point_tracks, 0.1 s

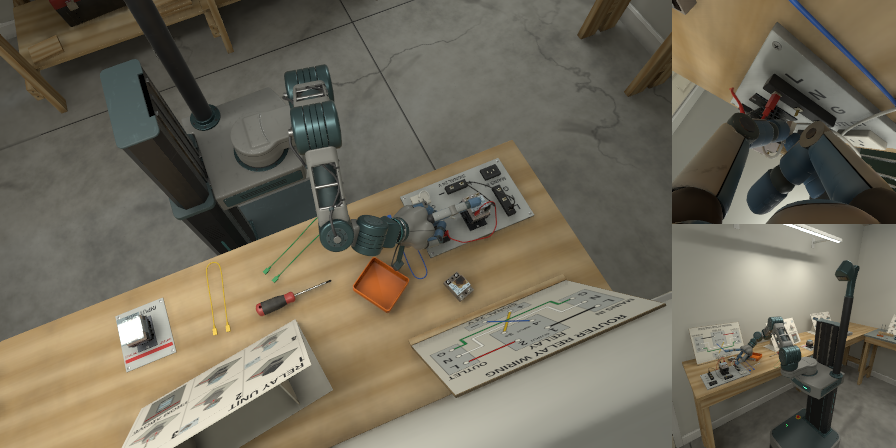R 264 -3 1147, 74 -11 67, -34 -91 23, 0, tips 0 -5 156, -23 0 98, 0 14 156, -126 0 136. Base. Camera 1996, -7 -38 -92
0: (409.3, 227.0, 1.067)
1: (440.4, 225.3, 1.145)
2: (437.3, 218.1, 1.149)
3: (0.000, -0.005, 0.156)
4: (-0.023, 0.000, 0.098)
5: (0.000, 0.014, 0.156)
6: (-0.126, 0.000, 0.136)
base: (0.000, 0.000, 0.000)

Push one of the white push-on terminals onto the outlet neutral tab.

3: (0.000, 0.011, 0.145)
4: (-0.023, 0.000, 0.099)
5: (0.000, -0.005, 0.145)
6: (-0.127, 0.000, 0.135)
